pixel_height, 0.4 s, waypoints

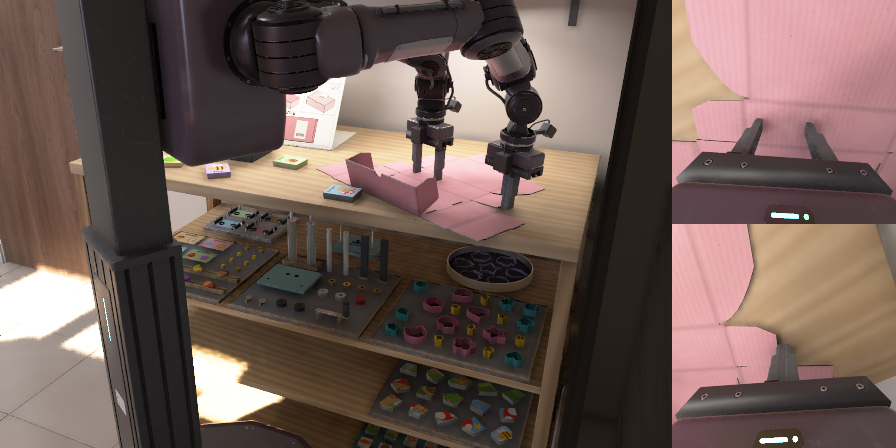R 357 489 1224, -3 100 3, 59 4 -80, 0. L 217 491 1427, 0 100 0, 59 0 -81, 60. Base. Camera 506, 0 40 92, 100 0 0

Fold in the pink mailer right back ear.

R504193031526500520500 L426174005500500500500 B500500500
